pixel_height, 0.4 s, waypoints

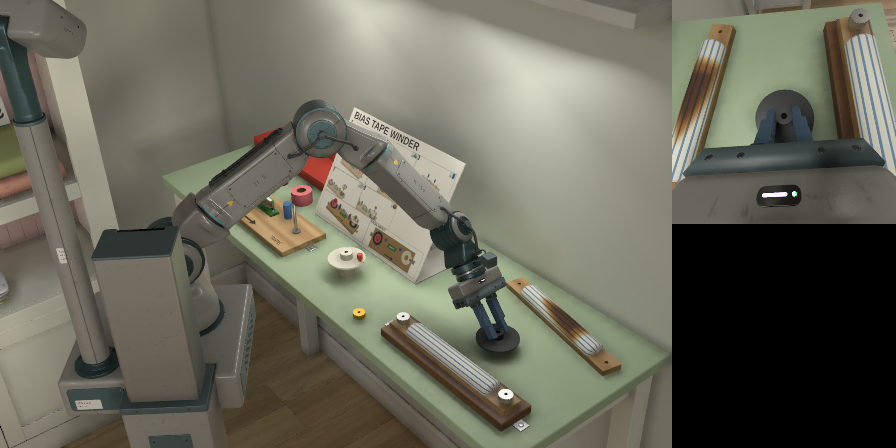R 260 1098 1326, 37 78 -50, -80 0 -59, 23. Base. Camera 1141, -3 53 85, 100 6 0

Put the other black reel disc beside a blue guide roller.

R442275111500454500490 B500500500
